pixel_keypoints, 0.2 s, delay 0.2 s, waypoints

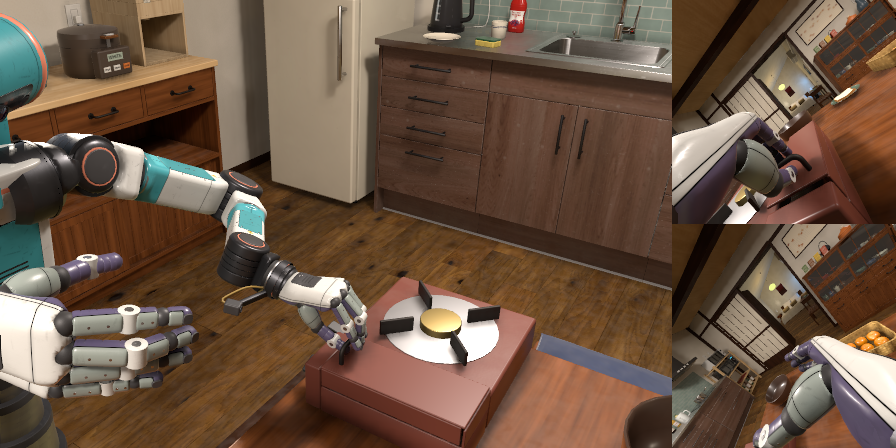R -156 55 501, 70 -19 69, 70 36 -61, 93, tips 15 -10 122, 21 103 119, 4 105 123, -13 105 119, -28 101 98. L 21 187 975, 53 84 14, -73 37 58, 11, tips 16 -36 122, 21 -63 123, 4 -60 123, -13 -58 120, -28 -55 107. Camera 721, 0 -89 -45

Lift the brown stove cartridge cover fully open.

R146668500 L471579497508676495518671501t499493500i500504499m500507501r500500499l500500500
